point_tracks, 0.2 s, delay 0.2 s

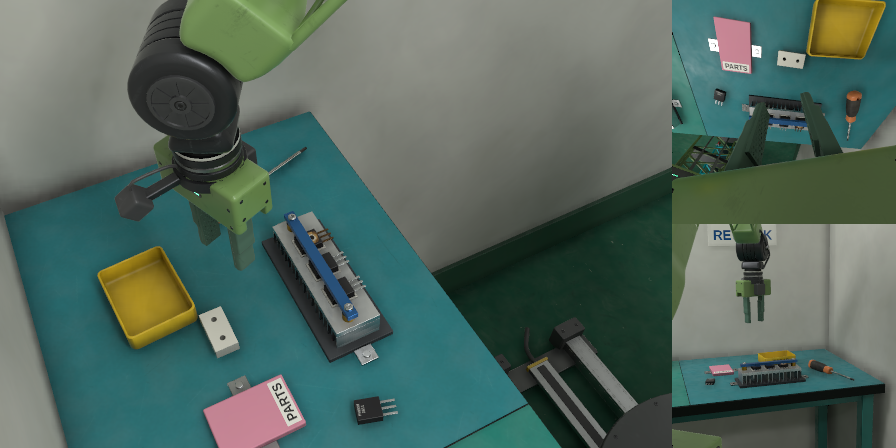R -117 28 761, 0 65 76, -76 -49 42, 42. Base. Camera 769, -1 -65 -76
0: (211.3, 171.1, 0.669)
1: (246.9, 263.9, 0.748)
2: (207.0, 234.7, 0.774)
base: (0.000, 0.000, 0.000)

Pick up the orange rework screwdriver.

0: (210.0, 136.8, 0.731)
1: (243.1, 225.9, 0.809)
2: (206.3, 200.1, 0.835)
